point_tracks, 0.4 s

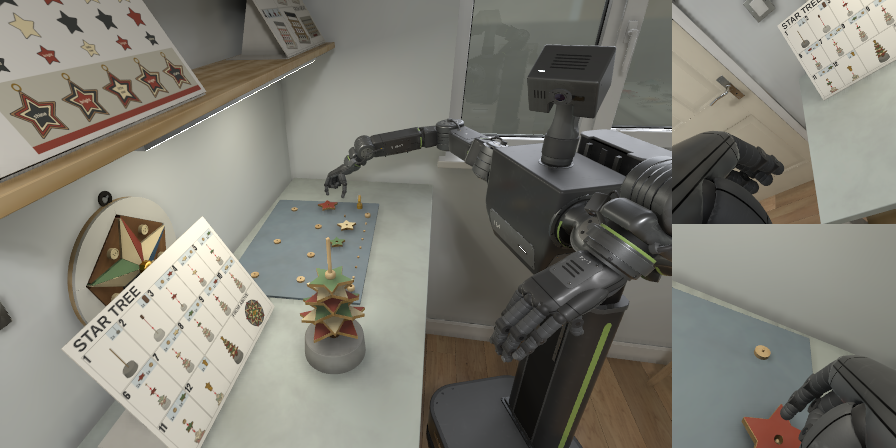R -3 -111 1463, -7 96 27, -88 -19 44, 33, tips 13 8 104, 13 71 105, 5 37 63, -8 34 55, -18 33 50. L 239 131 473, 5 87 49, 99 -11 11, 81, tips 13 10 103, 18 -89 104, 3 -90 105, -11 -90 102, -24 -88 86. Base. Camera 704, -5 -87 -49
0: (336.5, 160.0, 1.430)
1: (340.5, 194.0, 1.451)
2: (327.8, 191.7, 1.474)
3: (0.013, 0.008, 0.104)
4: (0.013, 0.071, 0.105)
5: (0.005, 0.037, 0.063)
6: (-0.008, 0.034, 0.055)
7: (-0.018, 0.033, 0.050)
10: (560.4, 248.8, 0.413)
11: (576.0, 327.4, 0.478)
12: (496.8, 339.6, 0.467)
13: (0.013, 0.010, 0.103)
14: (0.018, -0.089, 0.104)
15: (0.003, -0.090, 0.105)
16: (-0.011, -0.090, 0.102)
17: (-0.024, -0.088, 0.086)
base: (0.000, 0.000, 0.000)

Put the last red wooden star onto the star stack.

0: (336.7, 159.4, 1.452)
1: (340.5, 192.8, 1.474)
2: (328.0, 190.4, 1.498)
5: (0.005, 0.037, 0.062)
10: (560.5, 249.0, 0.413)
11: (576.1, 327.4, 0.478)
12: (496.9, 339.6, 0.467)
